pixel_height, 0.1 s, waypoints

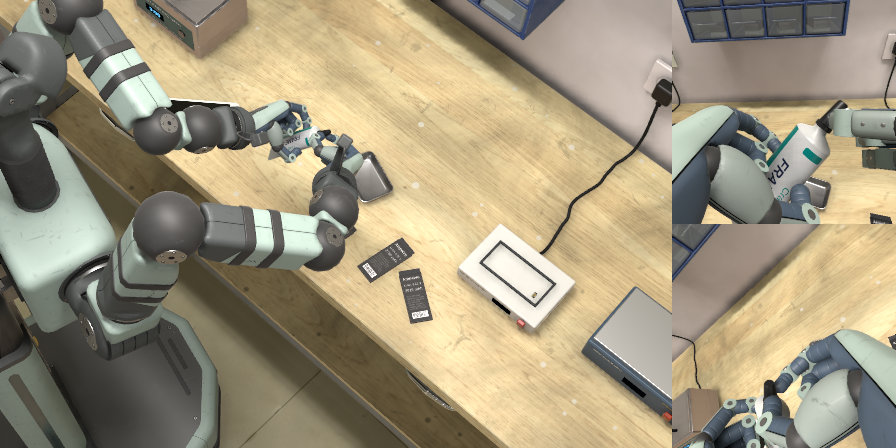R 29 1485 924, -51 21 84, 72 64 28, 2, tips 15 26 92, 16 43 92, 5 37 56, -8 34 50. L 1 1522 934, 68 70 -22, -32 1 -95, 20, tips 13 -16 91, 14 -59 92, 5 -38 53, -8 -36 46. Camera 1794, 3 89 46, 100 -3 0

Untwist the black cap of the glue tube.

R323134308509491497498t501518490i503485488m500500499r500500500 L304141273489511504485t500493498i502511495m500500500r500501501
